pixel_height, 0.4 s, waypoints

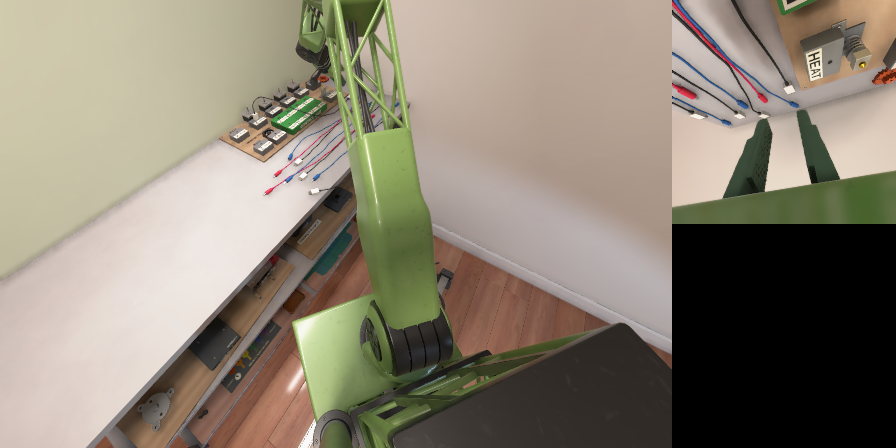R 20 524 1098, 43 76 49, -75 0 66, 31. Base. Head -20 55. Camera 632, 0 82 57, 100 0 0

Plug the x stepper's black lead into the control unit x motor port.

R345089070519476487500 B500500500 E500500
